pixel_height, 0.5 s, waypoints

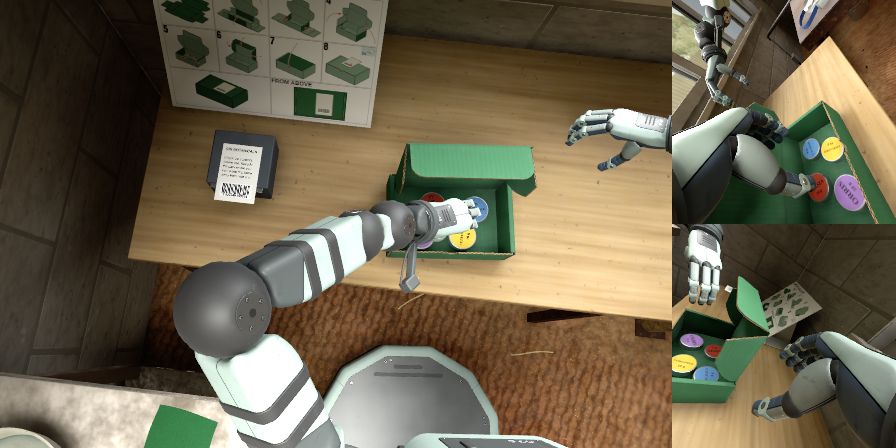R 427 819 312, -39 91 -13, -79 -26 56, 58, tips 12 4 105, 18 75 105, 3 75 105, -11 76 102. L 198 867 191, 11 99 8, -95 13 -29, 57, tips 13 -4 105, 18 -73 106, 3 -74 105, -11 -74 102. Base. Camera 1040, 1 97 22, 100 -1 0

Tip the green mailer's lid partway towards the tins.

R568126242508464476505t500499500i500502500m500502500r500502500 L462219234504472487484t500492500i500509500m500509500r500509500 B500500500
